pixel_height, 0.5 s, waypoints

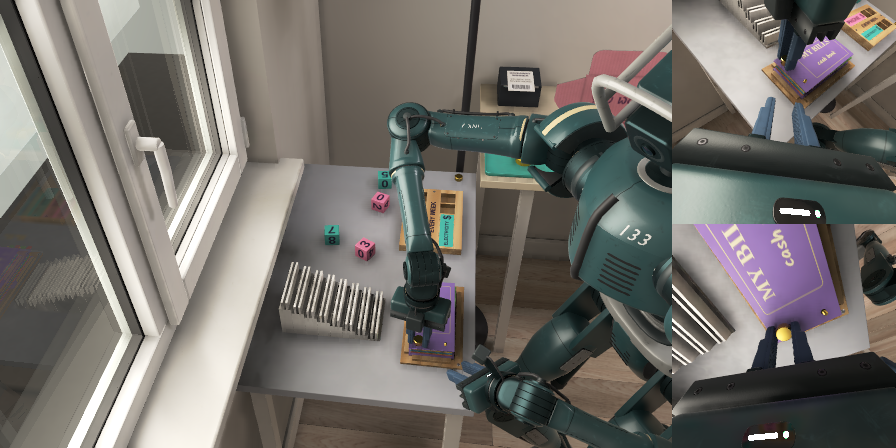R 116 1120 859, 0 100 0, 92 0 -39, 20. L 186 1091 755, -43 57 70, 85 0 52, 25. Base. Camera 1161, -3 68 74, 100 5 0

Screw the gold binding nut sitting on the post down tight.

R418338041500626499490 L459371070 B500500500
